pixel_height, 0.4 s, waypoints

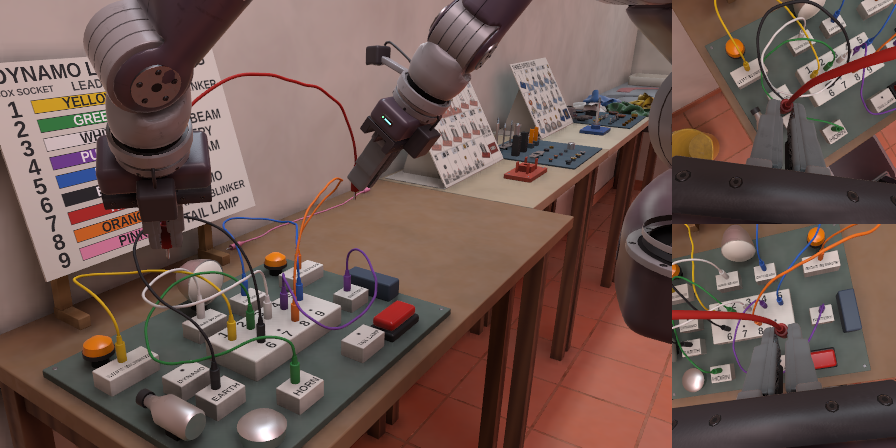R 38 215 784, -47 82 33, 59 1 81, 10. L -176 221 586, -14 82 55, 97 -1 25, 10. Base. Camera 468, 0 34 94, 100 0 0

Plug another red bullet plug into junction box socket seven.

R363175254500500500490 L164231248500500500490
